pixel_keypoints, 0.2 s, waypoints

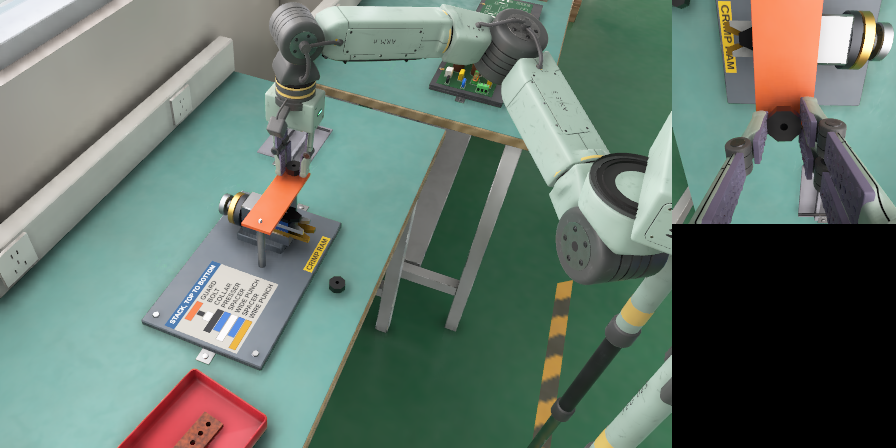R -74 -106 1026, -7 70 71, -93 -30 20, 27. Base. Camera 806, 6 -70 -71

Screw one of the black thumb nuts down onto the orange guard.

R459322500464417494451400505
